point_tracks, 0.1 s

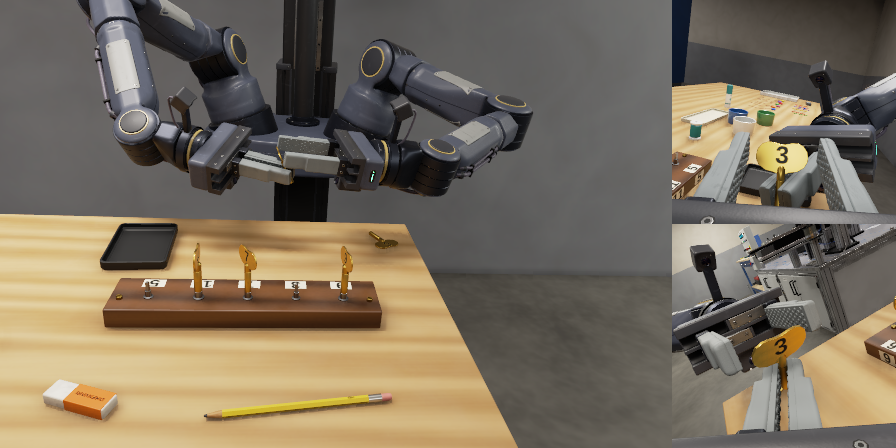R -73 -72 739, 96 25 -15, -28 63 -72, 5. L -65 -101 722, -95 -7 -30, -23 -50 83, 51. Camera 356, 7 -91 -41
0: (206.0, 152.3, 0.757)
1: (286.6, 167.1, 0.748)
2: (280.3, 177.1, 0.730)
10: (368.9, 159.8, 0.758)
11: (284.8, 141.2, 0.751)
12: (292.7, 160.9, 0.692)

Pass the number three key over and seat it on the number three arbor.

0: (202.5, 152.3, 0.753)
1: (282.3, 169.1, 0.740)
2: (277.0, 177.0, 0.726)
10: (375.1, 161.0, 0.761)
11: (291.4, 142.5, 0.754)
12: (299.8, 162.2, 0.695)
